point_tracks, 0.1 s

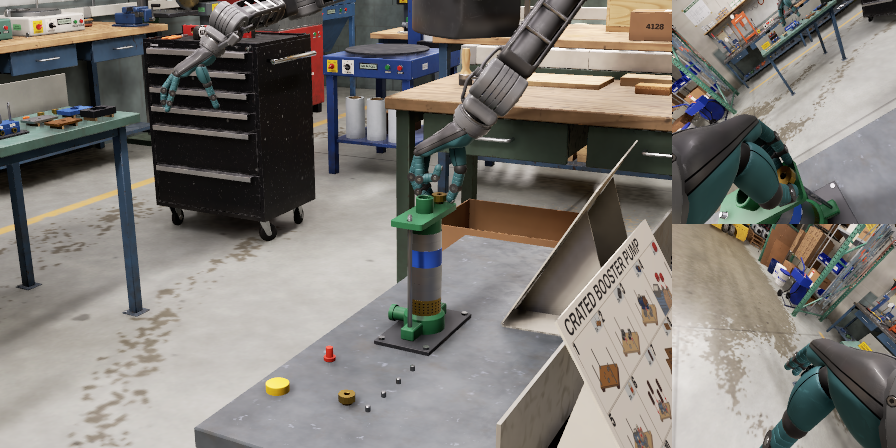R -351 -289 2198, 2 95 30, -97 9 -21, 96, tips 15 -12 123, 21 106 124, 4 106 125, -13 107 122. L 181 -53 1585, 2 95 30, 89 12 -44, 25, tips 15 -27 124, 23 -67 125, 6 -67 125, -10 -40 66. Base. Camera 663, -2 -95 -30
0: (186.9, 54.2, 2.162)
1: (214.4, 102.6, 2.210)
2: (166.3, 105.6, 2.185)
3: (0.015, -0.012, 0.123)
4: (0.021, 0.106, 0.124)
5: (0.004, 0.106, 0.125)
6: (-0.013, 0.107, 0.122)
10: (439.5, 125.4, 1.549)
11: (450.7, 194.3, 1.575)
12: (426.5, 191.6, 1.595)
13: (0.015, -0.027, 0.124)
14: (0.023, -0.067, 0.125)
15: (0.006, -0.067, 0.125)
16: (-0.010, -0.040, 0.066)
base: (0.000, 0.000, 0.000)

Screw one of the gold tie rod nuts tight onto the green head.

0: (186.9, 54.2, 2.162)
1: (214.3, 102.6, 2.210)
2: (166.2, 105.6, 2.185)
10: (439.3, 125.2, 1.550)
11: (449.2, 194.1, 1.576)
12: (427.8, 191.7, 1.594)
13: (0.015, -0.028, 0.124)
14: (0.023, -0.064, 0.125)
15: (0.006, -0.062, 0.125)
16: (-0.010, -0.040, 0.065)
